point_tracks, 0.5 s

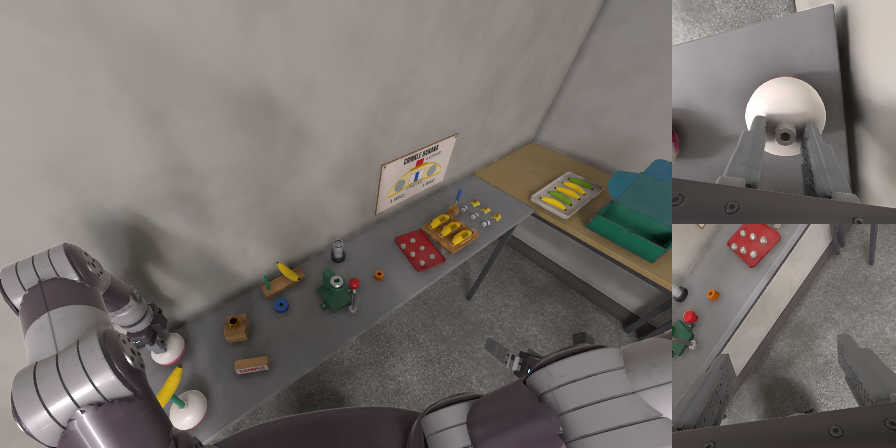R 396 287 654, -10 -2 99, 95 30 10, 94. L -482 325 802, 2 71 70, -20 -68 70, 34. Base. Camera 879, 0 -71 -70
0: (556.4, 380.1, 0.534)
1: (488.0, 343.9, 0.648)
2: (533.0, 356.8, 0.660)
10: (139.3, 319.9, 0.718)
11: (162.8, 331.6, 0.820)
12: (158.4, 350.5, 0.783)
base: (0.000, 0.000, 0.000)

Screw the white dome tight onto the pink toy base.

0: (556.4, 380.1, 0.534)
1: (488.1, 343.9, 0.648)
2: (533.0, 356.8, 0.660)
10: (140.0, 320.2, 0.717)
11: (153.6, 337.4, 0.809)
12: (168.8, 344.2, 0.795)
